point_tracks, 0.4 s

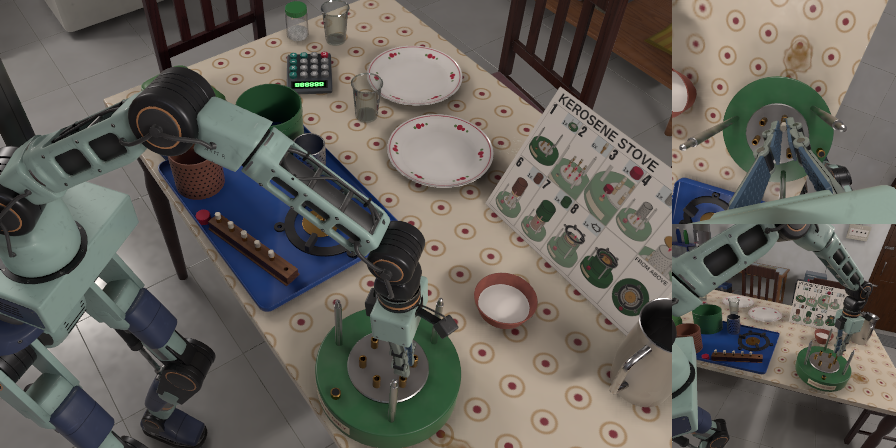R 112 227 1188, 11 67 73, -38 71 -60, 11. Base. Camera 1958, -2 -65 -76
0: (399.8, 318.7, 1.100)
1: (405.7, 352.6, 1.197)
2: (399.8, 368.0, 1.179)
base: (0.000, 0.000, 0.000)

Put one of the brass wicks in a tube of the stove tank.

0: (399.5, 322.1, 1.107)
1: (404.9, 356.6, 1.203)
2: (399.8, 369.6, 1.187)
